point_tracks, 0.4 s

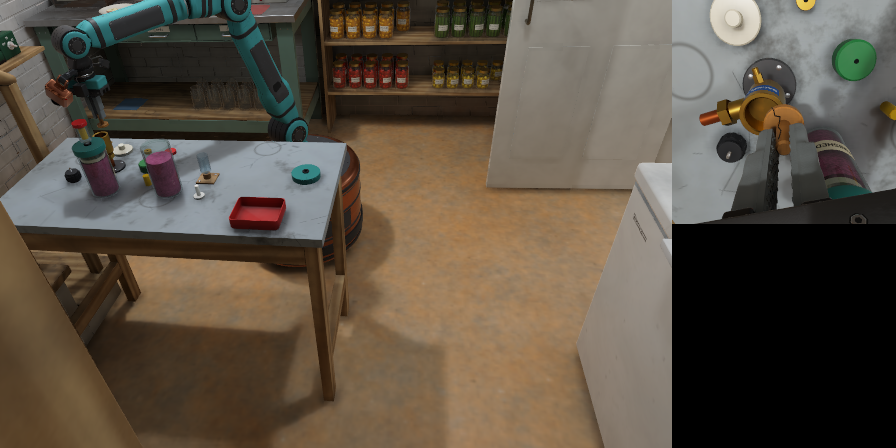R -742 -343 1591, 7 78 62, 97 8 -21, 11. Base. Camera 1674, -6 -78 -62
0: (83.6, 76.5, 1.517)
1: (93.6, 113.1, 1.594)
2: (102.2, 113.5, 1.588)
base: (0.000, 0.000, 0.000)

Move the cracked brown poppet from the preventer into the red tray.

0: (117.6, 68.4, 1.471)
1: (126.2, 106.7, 1.548)
2: (134.9, 106.6, 1.544)
